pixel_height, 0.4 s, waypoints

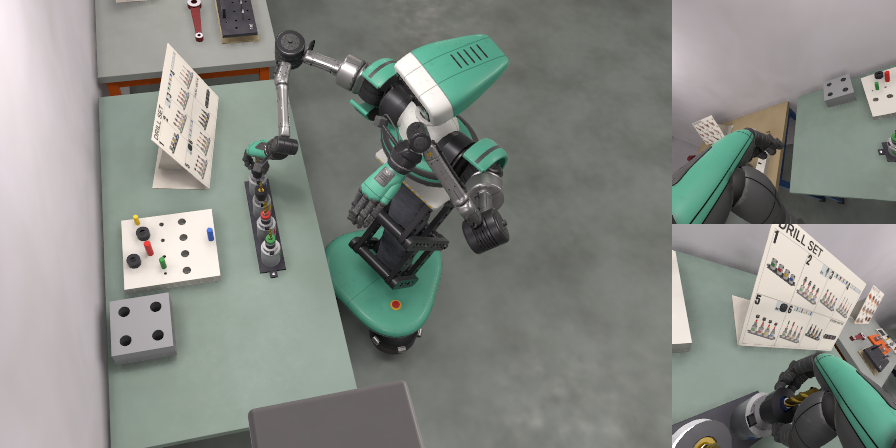R -129 1697 1242, 0 100 0, -78 0 62, 32, tips 8 23 124, 25 69 125, 6 71 125, -10 42 56, -22 42 51. L 183 1295 854, 0 100 0, 74 0 67, 96, tips 15 12 123, 21 -106 124, 4 -106 125, -13 -107 122, -28 -104 102. Base. Camera 1834, 7 85 52, 100 -8 0

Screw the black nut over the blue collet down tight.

R256168135500520499485t516542482i496479493m499477491r500500500l500500500 L369203539 B500500500
